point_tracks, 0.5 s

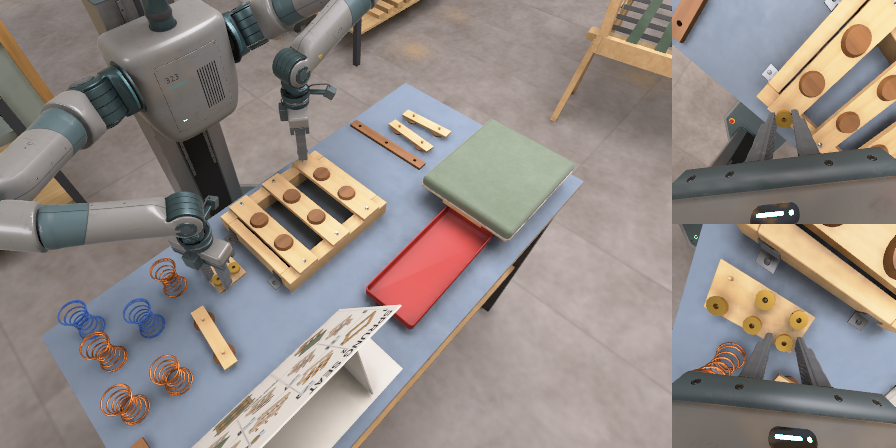R -285 132 1001, 2 58 82, 92 31 -24, 41. L -93 -201 1144, 2 58 82, 12 81 -58, 27. Base. Camera 1771, -2 -58 -82
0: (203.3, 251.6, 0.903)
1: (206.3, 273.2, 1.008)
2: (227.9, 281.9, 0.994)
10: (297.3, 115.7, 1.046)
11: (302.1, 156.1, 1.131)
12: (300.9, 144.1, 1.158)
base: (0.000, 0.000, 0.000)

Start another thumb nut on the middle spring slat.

0: (202.2, 249.1, 0.895)
1: (210.1, 273.0, 0.997)
2: (222.2, 277.9, 0.988)
10: (297.0, 115.5, 1.046)
11: (301.7, 154.3, 1.134)
12: (300.8, 145.5, 1.154)
